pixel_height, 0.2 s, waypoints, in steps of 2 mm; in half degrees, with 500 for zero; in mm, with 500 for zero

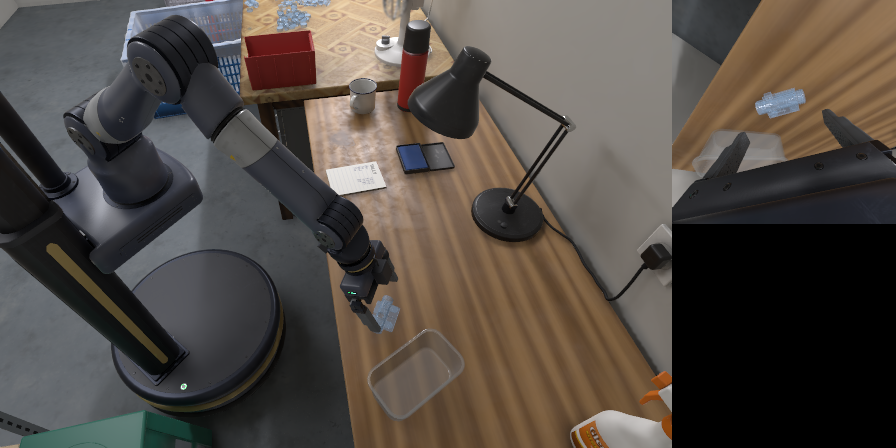R 68 707 379, 38 91 -15, 37 0 93, 107. Camera 1520, -3 77 63, 100 3 0

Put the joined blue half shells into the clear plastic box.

R382305393500501500493
